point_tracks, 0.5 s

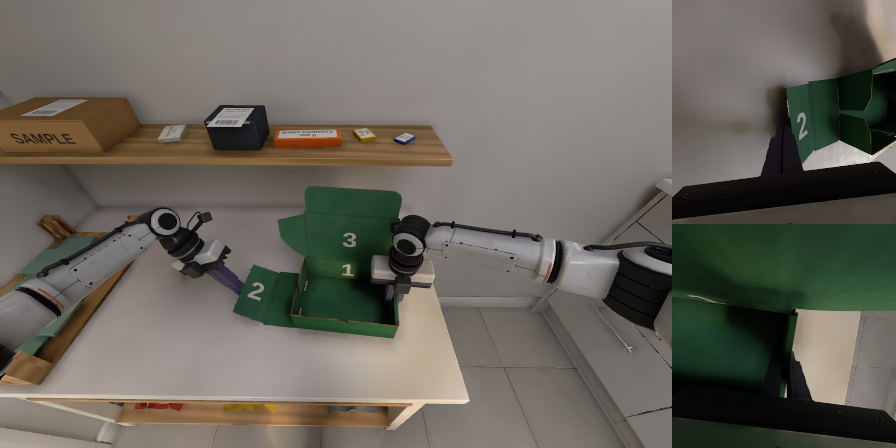R 145 206 642, 1 71 70, 99 7 -8, 9. L -259 176 665, 43 68 59, 90 -25 -36, 0. Base. Head 0 44. Camera 1376, 0 -72 -69
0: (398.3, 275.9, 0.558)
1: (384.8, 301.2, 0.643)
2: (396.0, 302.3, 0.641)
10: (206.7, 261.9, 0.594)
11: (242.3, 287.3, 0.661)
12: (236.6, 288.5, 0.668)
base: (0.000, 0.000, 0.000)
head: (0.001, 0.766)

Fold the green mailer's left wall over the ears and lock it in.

0: (397.1, 277.9, 0.563)
1: (385.5, 303.2, 0.647)
2: (393.1, 303.9, 0.645)
10: (210.9, 256.3, 0.577)
11: (264.4, 274.6, 0.609)
12: (240.9, 286.5, 0.661)
